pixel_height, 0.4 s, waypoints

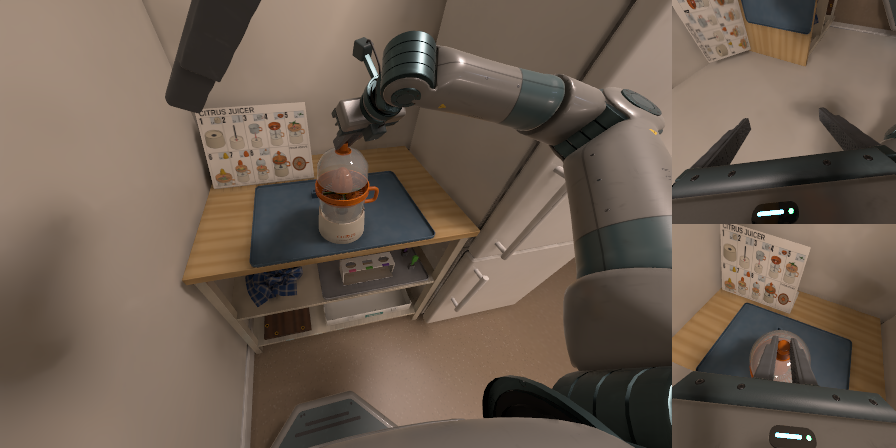R 18 256 537, -32 70 64, 90 0 44, 21. L -136 18 254, -69 68 24, 26 54 -80, 128. Base. Head -12 45. Camera 568, 0 71 70, 100 0 0

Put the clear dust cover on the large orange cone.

R342154276500500500479 L174024550 B500500500
